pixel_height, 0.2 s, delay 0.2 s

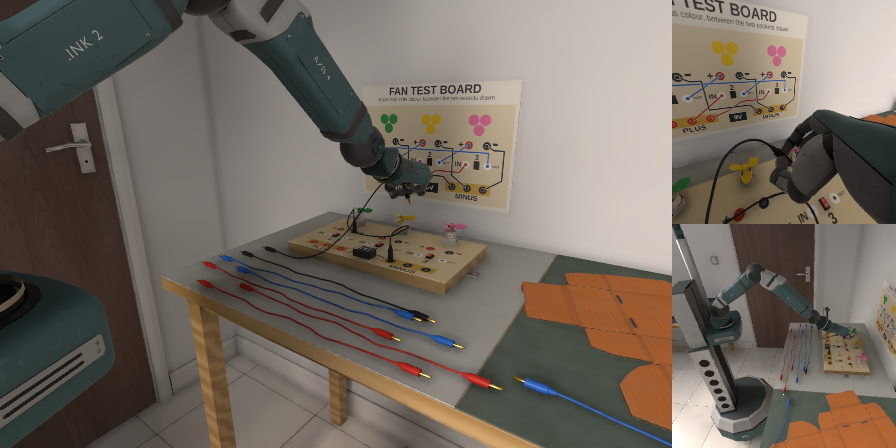R 147 222 869, -2 75 66, 98 -11 15, 0, tips 18 36 106, 19 56 108, 6 45 63. Base. Camera 364, -1 31 95, 100 3 0

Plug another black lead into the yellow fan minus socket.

R400204106521509515500t502512493i503486491m500500500 B500500500
